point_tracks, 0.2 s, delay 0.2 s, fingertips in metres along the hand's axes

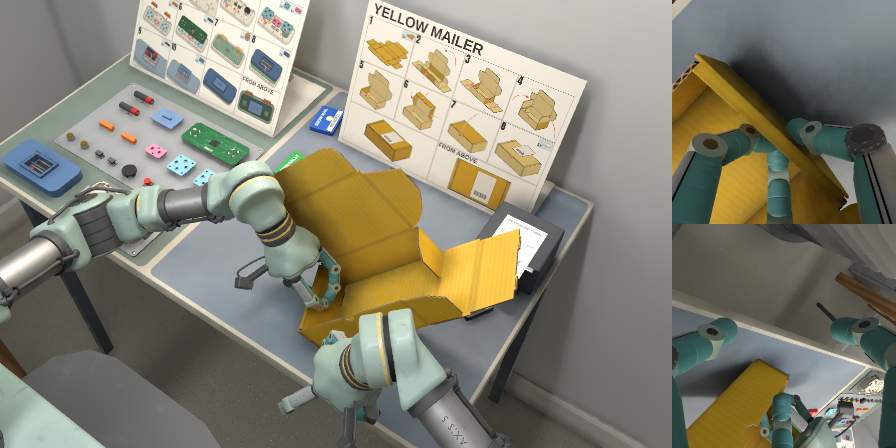R -20 232 960, -34 40 85, -78 -62 -1, 84, tips 0 -49 147, 42 24 147, -46 24 147. L -24 126 1160, 42 73 53, -76 -3 65, 7, tips 0 11 143, 2 -11 141, -7 -10 143. Base. Camera 1015, 0 -63 -78
0: (351.7, 371.1, 0.858)
1: (349.8, 413.7, 0.960)
2: (291.2, 367.3, 0.959)
3 thumb: (0.000, -0.049, 0.147)
4 index: (0.042, 0.024, 0.147)
5 middle: (-0.046, 0.024, 0.147)
10: (287.4, 247.1, 1.096)
11: (314.3, 297.6, 1.169)
12: (326.5, 299.3, 1.151)
13 thumb: (0.000, 0.011, 0.143)
14 index: (0.002, -0.011, 0.141)
15 middle: (-0.007, -0.010, 0.143)
base: (0.000, 0.000, 0.000)

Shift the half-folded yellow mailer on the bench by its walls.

0: (351.6, 370.6, 0.859)
1: (349.1, 413.5, 0.961)
2: (291.2, 367.7, 0.959)
4 index: (0.043, 0.024, 0.147)
5 middle: (-0.043, 0.024, 0.147)
10: (283.8, 242.5, 1.096)
11: (302.3, 291.7, 1.179)
12: (322.5, 296.2, 1.151)
13 thumb: (0.000, -0.012, 0.127)
14 index: (-0.021, 0.012, 0.117)
15 middle: (0.021, 0.012, 0.116)
